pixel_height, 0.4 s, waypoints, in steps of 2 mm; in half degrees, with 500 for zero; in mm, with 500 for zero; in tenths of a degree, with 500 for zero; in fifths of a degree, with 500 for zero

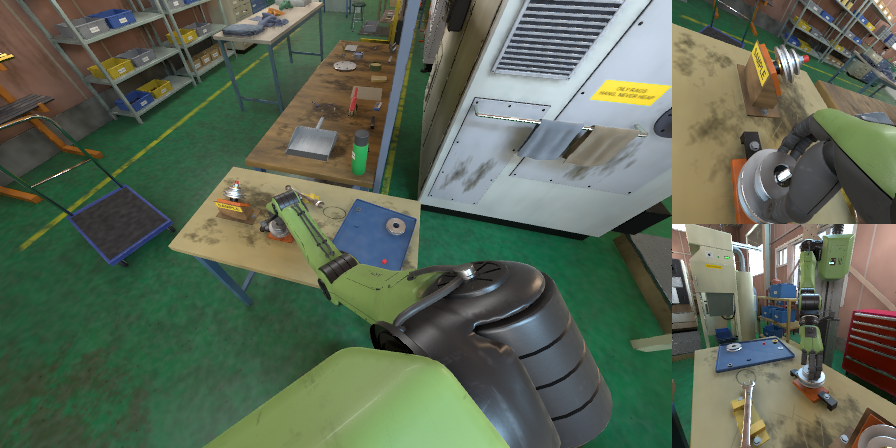R -217 688 511, 0 100 -1, -58 1 81, 52, tips 16 13 124, 24 80 125, 7 80 125, -10 43 56. Base. Head -32 54. Camera 1614, 0 81 59, 100 0 0

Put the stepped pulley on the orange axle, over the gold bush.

R279224457500500500485t502530494i499485498m500485496r500500500 B500500500
